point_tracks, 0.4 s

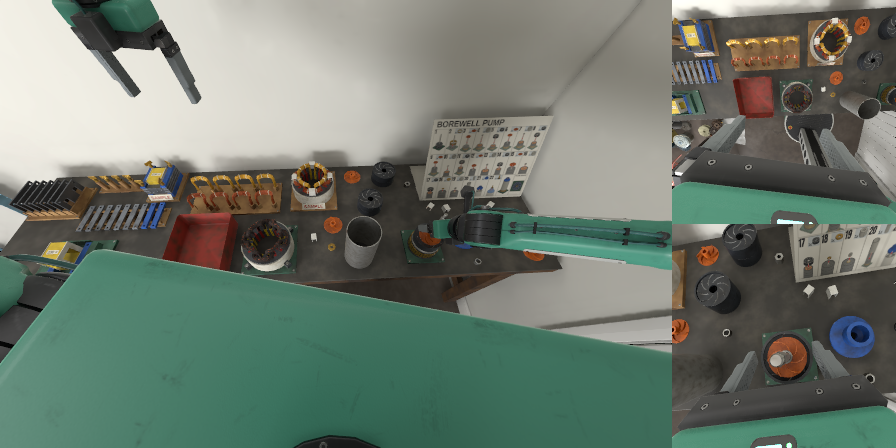R 311 9 696, -5 -1 100, 100 -9 5, 80. L -307 -234 394, 0 50 86, 98 15 -9, 110. Base. Camera 748, 0 -50 -86
0: (457.9, 226.9, 0.576)
1: (419.1, 227.4, 0.694)
2: (450.7, 224.6, 0.698)
10: (98.0, -4.2, 0.290)
11: (194.8, 93.6, 0.388)
12: (127.3, 86.4, 0.400)
base: (0.000, 0.000, 0.000)

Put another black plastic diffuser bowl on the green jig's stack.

0: (460.1, 203.6, 0.525)
1: (412.9, 208.8, 0.642)
2: (456.9, 205.1, 0.648)
10: (97.4, -4.2, 0.289)
11: (194.6, 93.7, 0.387)
12: (126.9, 86.5, 0.399)
